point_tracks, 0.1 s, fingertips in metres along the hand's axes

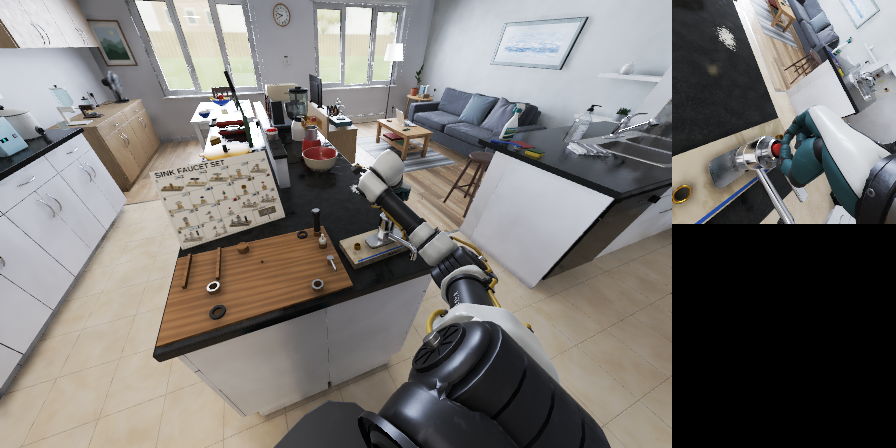R 193 -55 785, 9 80 59, 50 -55 67, 0, tips 16 40 104, 20 51 105, 7 45 63, -10 43 56, -22 42 51. Base. Head -42 38. Camera 624, 0 -78 -63
0: (392.2, 175.6, 0.714)
1: (389.0, 208.7, 0.779)
2: (390.9, 205.8, 0.792)
3 thumb: (0.016, 0.040, 0.104)
4 index: (0.020, 0.051, 0.105)
5 middle: (0.007, 0.045, 0.063)
6 ring: (-0.010, 0.043, 0.056)
7 little: (-0.022, 0.042, 0.051)
base: (0.000, 0.000, 0.000)
head: (-0.733, 0.671)

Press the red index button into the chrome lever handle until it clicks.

0: (392.1, 177.6, 0.719)
1: (389.1, 210.5, 0.783)
2: (391.0, 207.7, 0.796)
3 thumb: (0.020, 0.056, 0.096)
4 index: (0.023, 0.037, 0.097)
7 little: (-0.022, 0.041, 0.052)
